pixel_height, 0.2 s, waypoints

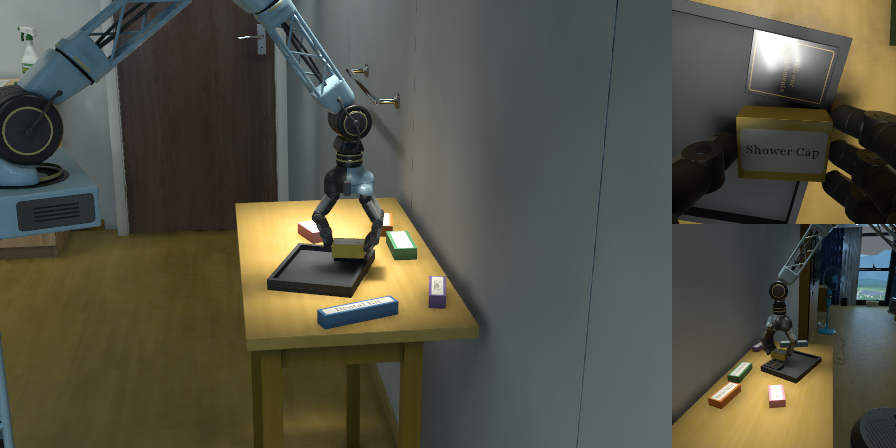R 29 699 2017, 0 100 -1, 100 0 -9, 70, tips 0 -48 176, 30 45 178, 0 45 178, -30 45 178. Camera 780, 0 31 95, 100 0 0

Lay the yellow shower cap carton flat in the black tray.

R345238081500514500486t500505499i500497499m500497499r500498500
